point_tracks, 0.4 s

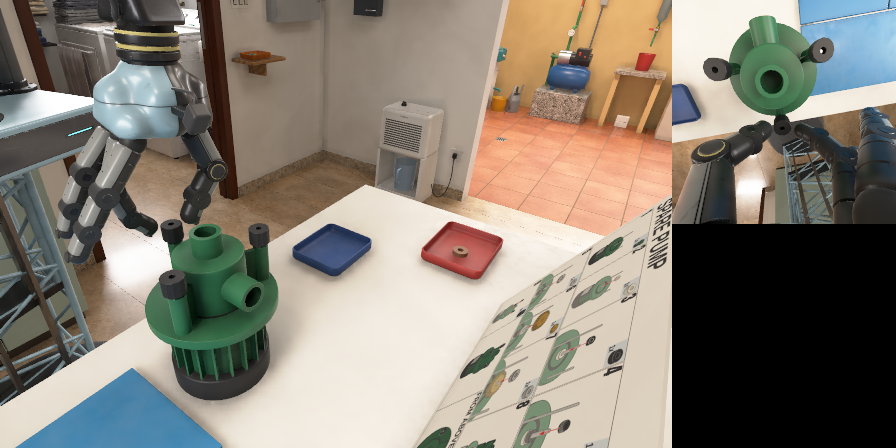R -205 -13 508, -9 88 47, -74 26 -62, 29, tips 0 -28 175, 30 105 172, 0 24 178, -30 102 173. Base. Camera 467, 3 -86 -51
0: (155.4, 113.7, 0.452)
1: (186.1, 207.8, 0.523)
2: (146.3, 217.5, 0.493)
3: (0.000, -0.028, 0.175)
4: (0.030, 0.105, 0.172)
5: (0.000, 0.024, 0.178)
6: (-0.030, 0.102, 0.173)
base: (0.000, 0.000, 0.000)

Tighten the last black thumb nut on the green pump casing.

0: (154.5, 111.6, 0.461)
1: (176.1, 205.2, 0.531)
2: (157.5, 220.3, 0.486)
3: (0.000, -0.027, 0.176)
4: (0.030, 0.118, 0.163)
5: (0.000, 0.025, 0.178)
6: (-0.030, 0.123, 0.158)
